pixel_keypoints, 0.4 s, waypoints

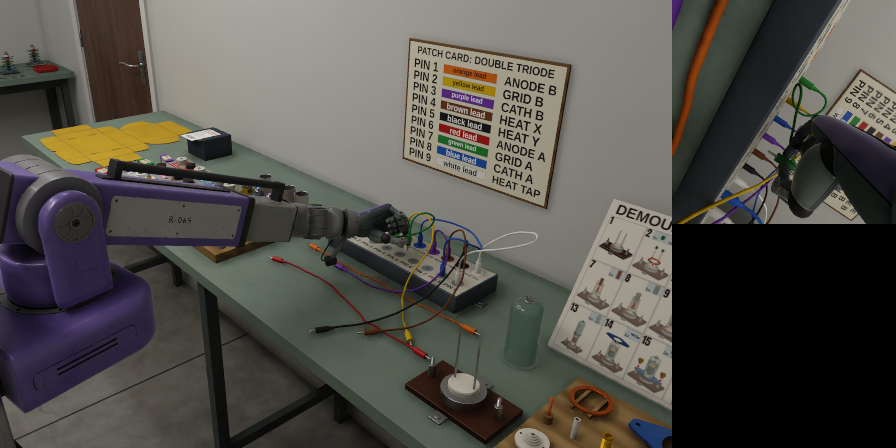R 171 36 1359, 89 34 -29, 41 -36 84, 0, tips 17 37 104, 19 58 103, 7 32 70, -8 29 64, -17 31 56. Base. Camera 708, 1 -90 -43

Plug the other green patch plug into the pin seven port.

R539507481587537481590532481t501506497i501495497m500500500r500500499l500500501
